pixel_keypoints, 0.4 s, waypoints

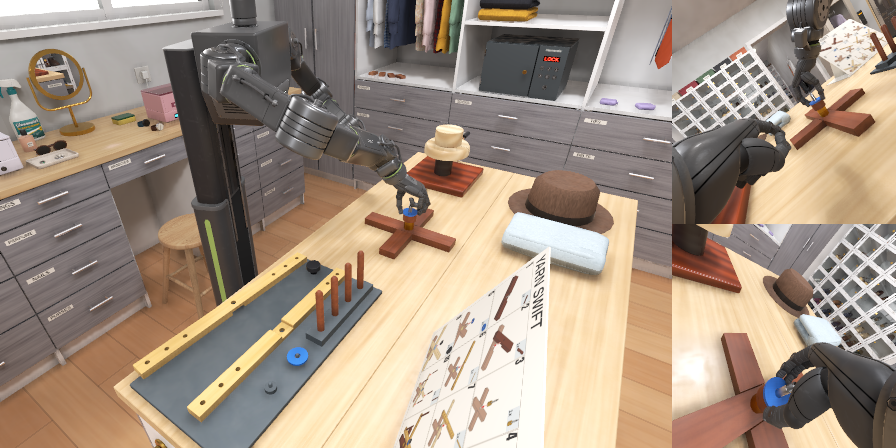R 205 -38 1085, 2 84 55, 100 -2 -1, 36, tips 13 13 105, 20 61 106, 6 61 106, -8 34 54, -18 33 49. L 141 -155 1274, 25 96 14, -66 6 75, 0, tips 28 -66 79, 24 -92 102, 4 -33 54, -8 -32 49, -18 -32 46. Base. Camera 629, -1 -84 -54

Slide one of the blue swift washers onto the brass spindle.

R578400482562462483586462483t500496500i500503500m500503500r500500499l500500500 L534372500540427500545426500t500499500i500500500m500500500r500500500l501500501 B500500500
